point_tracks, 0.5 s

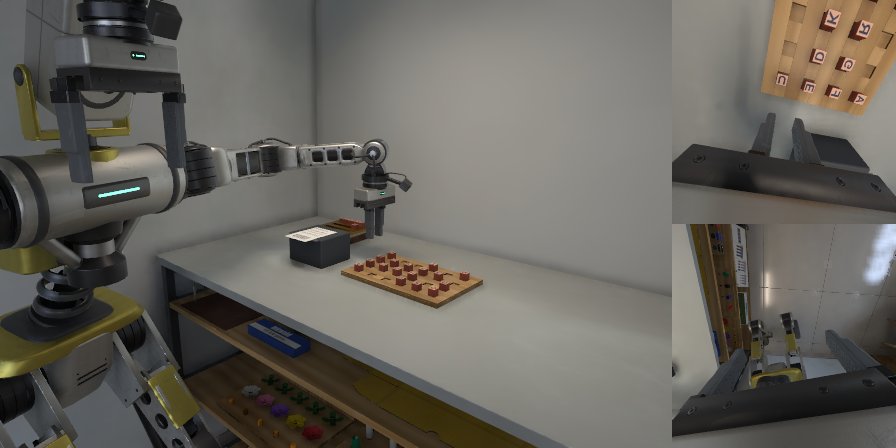R -215 -65 489, 0 97 25, -45 23 -87, 110. L 99 22 1196, 0 97 26, -70 19 -69, 25. Base. Camera 396, 0 -97 -25
0: (119.0, 41.7, 0.459)
1: (177.9, 156.0, 0.545)
2: (75.4, 169.9, 0.433)
10: (374.1, 185.9, 1.165)
11: (367.6, 233.2, 1.180)
12: (378.7, 229.8, 1.211)
base: (0.000, 0.000, 0.000)

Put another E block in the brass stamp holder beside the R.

0: (118.7, 41.5, 0.459)
1: (177.8, 155.9, 0.545)
2: (75.2, 169.8, 0.433)
10: (380.0, 196.6, 1.123)
11: (373.0, 245.5, 1.138)
12: (384.4, 241.9, 1.169)
